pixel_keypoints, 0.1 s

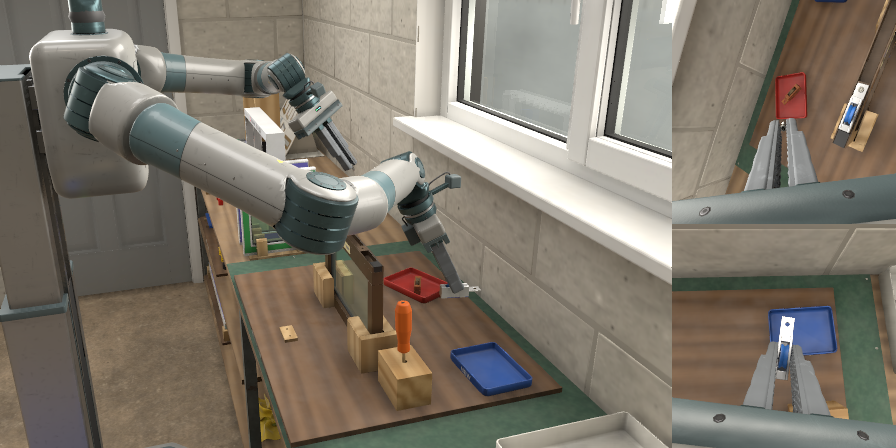R 238 118 1311, 45 82 36, 9 36 -93, 16. L 30 -147 1576, 56 78 29, -61 62 -48, 8. Base. Camera 782, -1 -93 -36

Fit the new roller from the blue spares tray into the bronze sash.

R593512500615581495618588506 L484347500509412501514404499 B500500500
